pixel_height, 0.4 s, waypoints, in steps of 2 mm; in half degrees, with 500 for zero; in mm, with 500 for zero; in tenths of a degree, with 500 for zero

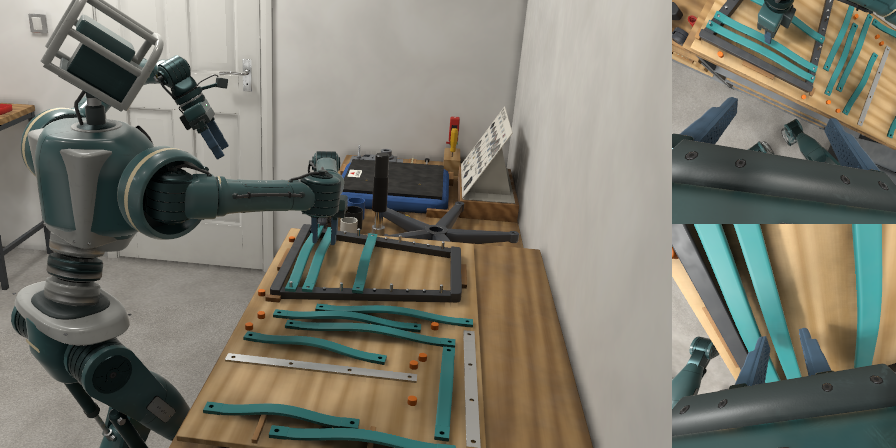R -10 754 1712, 0 100 1, 98 0 -18, 38. L -266 498 1658, 50 86 -5, 6 -10 -99, 110. Base. Camera 1641, 1 38 92, 100 -3 0

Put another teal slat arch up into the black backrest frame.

R337260446499533501502 L220147572
